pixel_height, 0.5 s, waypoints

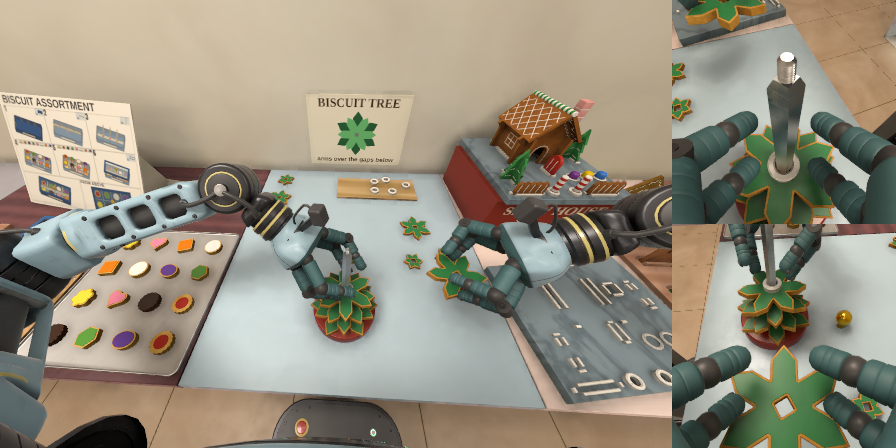R 173 302 183, -79 61 9, 11 0 99, 34, tips 19 -27 116, 19 23 115, -19 34 118, -19 -34 118. L 16 329 184, 73 61 -31, -39 0 -92, 35, tips 19 25 131, 19 -25 131, -19 -25 131, -19 26 131. Base. Head 3 47. Camera 460, 0 73 68, 100 0 0

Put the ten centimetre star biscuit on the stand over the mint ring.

R388230248500490501499t500500500i500500500m500487497r500513497 L322233143500481500501t500500500i500499500m500500500r500500500 B500500500 E501500
